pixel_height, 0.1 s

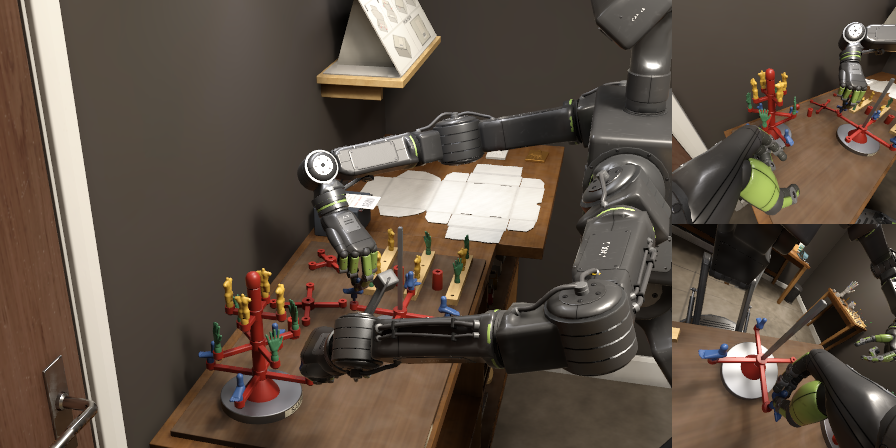R 21 802 1496, -1 100 0, 59 0 -81, 2, tips 15 37 124, 23 54 125, 6 54 125, -10 43 56, -22 41 51. L 1 762 1153, 35 79 50, 82 0 -57, 22, tips 15 -21 124, 15 -73 125, 7 -43 74, -10 -40 66, -22 -39 60. Base. Camera 926, -1 42 91, 100 3 0

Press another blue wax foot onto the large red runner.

R359280123493509505498t501513496i498493498m500494497r500500500l500500500 L350365164500500500501t500500500i500500500m500500500r500500500l501500500 B500500500
